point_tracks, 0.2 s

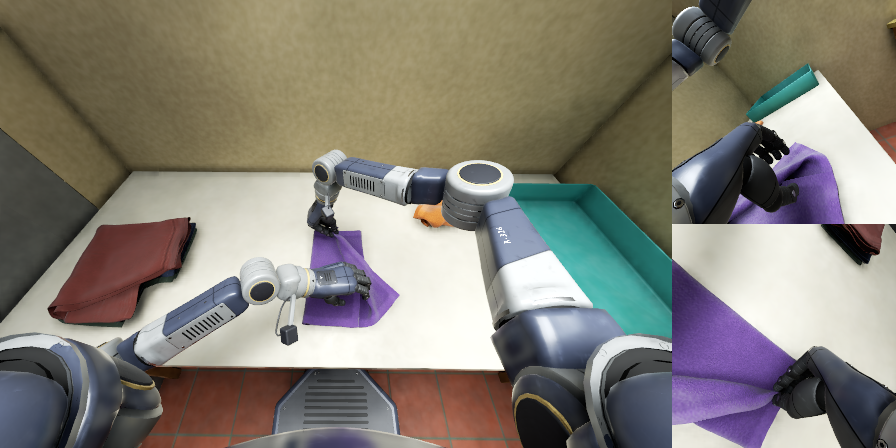R -13 25 712, 48 55 69, -88 30 38, 1, tips 15 36 126, 22 51 126, 3 51 125, -13 47 122, -28 49 109. L 41 180 552, 38 54 75, -90 42 15, 43, tips 13 -17 124, 21 -75 126, 4 -75 125, -13 -75 122, -28 -78 109. Base. Head 0 52. Camera 620, 0 -62 -79
0: (309.6, 208.4, 0.630)
1: (333.8, 230.1, 0.708)
2: (328.1, 231.9, 0.716)
3: (0.015, 0.036, 0.126)
4: (0.022, 0.051, 0.126)
5: (0.003, 0.051, 0.125)
6: (-0.013, 0.047, 0.122)
7: (-0.028, 0.049, 0.109)
10: (332.9, 279.6, 0.461)
11: (340.3, 302.0, 0.556)
12: (363.6, 292.4, 0.547)
13: (0.013, -0.017, 0.124)
14: (0.021, -0.075, 0.126)
15: (0.004, -0.075, 0.125)
16: (-0.013, -0.075, 0.122)
17: (-0.028, -0.078, 0.109)
base: (0.000, 0.000, 0.000)
head: (0.001, 0.902)

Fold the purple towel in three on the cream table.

0: (309.6, 208.5, 0.630)
1: (333.7, 230.2, 0.708)
2: (328.1, 232.0, 0.716)
3: (0.021, 0.079, 0.102)
4: (0.018, 0.027, 0.114)
5: (0.005, 0.040, 0.119)
10: (347.0, 275.3, 0.460)
11: (348.3, 299.4, 0.554)
12: (371.1, 288.3, 0.553)
13: (0.014, -0.018, 0.124)
14: (0.022, -0.075, 0.126)
